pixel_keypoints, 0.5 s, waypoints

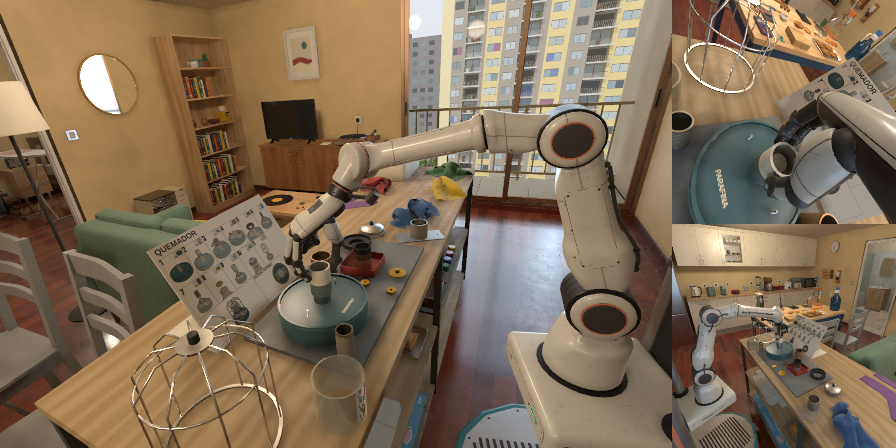R -45 117 854, 8 91 41, -95 19 -23, 49, tips 21 27 177, 34 97 178, 9 98 178, -14 61 79, -31 60 72. Camera 1426, -8 -91 -40

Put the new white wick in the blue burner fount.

R477518513492576510472584514t501514498i499492498m500495499r500500500l501500500
